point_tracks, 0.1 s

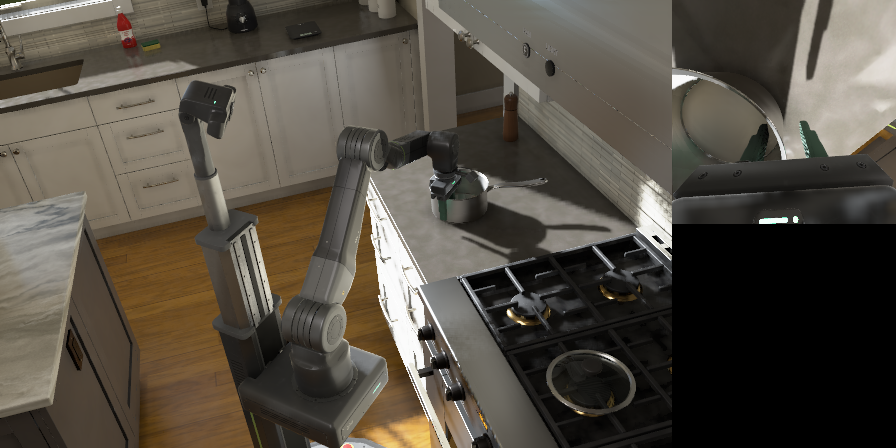R 333 -37 2065, 13 82 56, -53 53 -66, 44. Camera 1214, -13 -82 -56
0: (444.8, 176.1, 1.998)
1: (451.0, 205.1, 2.086)
2: (441.8, 216.1, 2.044)

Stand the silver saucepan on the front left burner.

0: (444.5, 176.1, 1.998)
1: (448.0, 208.4, 2.073)
2: (444.6, 212.6, 2.058)
